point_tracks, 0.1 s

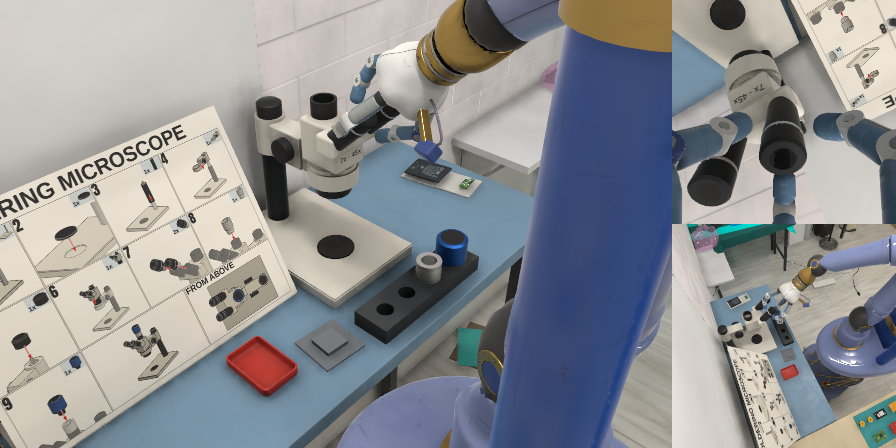R 33 -132 838, -51 28 81, -79 -52 -31, 49, tips 0 -34 146, 28 16 146, -27 16 145. Base. Camera 678, -2 -81 -59
0: (419.2, 74.0, 0.740)
1: (382.2, 133.5, 0.849)
2: (339.3, 102.1, 0.827)
3: (0.000, -0.034, 0.146)
4: (0.028, 0.016, 0.146)
5: (-0.027, 0.016, 0.145)
base: (0.000, 0.000, 0.000)

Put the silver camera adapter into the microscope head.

0: (420.2, 73.7, 0.739)
1: (384.3, 134.3, 0.848)
2: (338.7, 100.8, 0.825)
3: (0.000, -0.035, 0.147)
4: (0.030, 0.017, 0.146)
5: (-0.029, 0.017, 0.146)
